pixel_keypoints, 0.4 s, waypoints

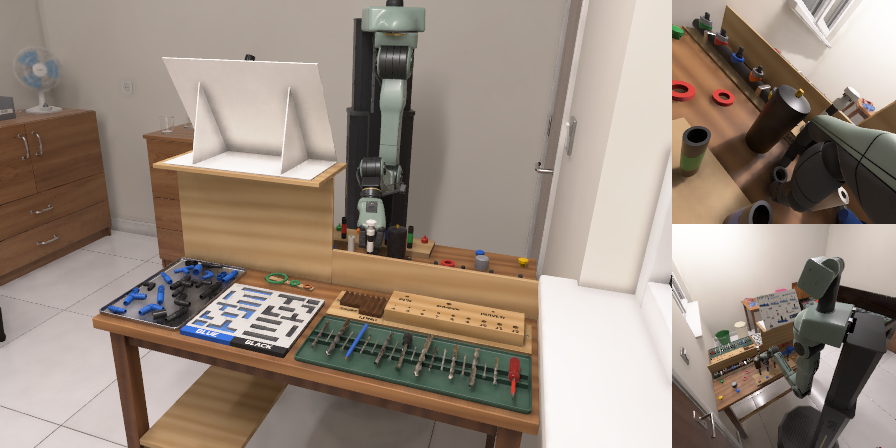R 118 88 1562, -2 94 35, -8 35 -93, 13, tips 19 35 149, 20 81 150, 8 53 90, -13 48 80. Base. Camera 642, 2 -94 -35

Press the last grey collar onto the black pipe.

R540486500538540496538544504t500504500i500496500m500500500r500500500 B500500500
